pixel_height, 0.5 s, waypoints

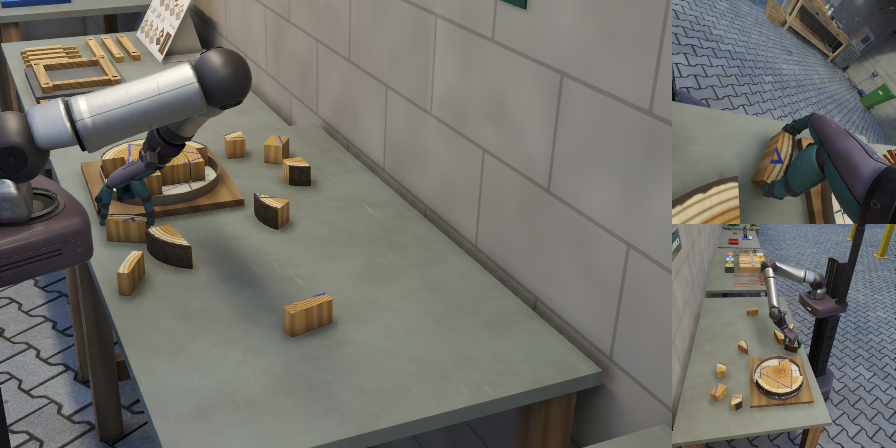R -424 842 1763, -1 100 0, -99 -1 12, 82, tips 15 0 125, 24 98 127, 6 96 125, -10 40 61, -21 40 55. Base. Camera 892, 0 44 90, 100 -1 0

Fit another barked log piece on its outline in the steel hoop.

R126195098500503500485t501526500i499492502m500484499r500501497l500500498 B500500500
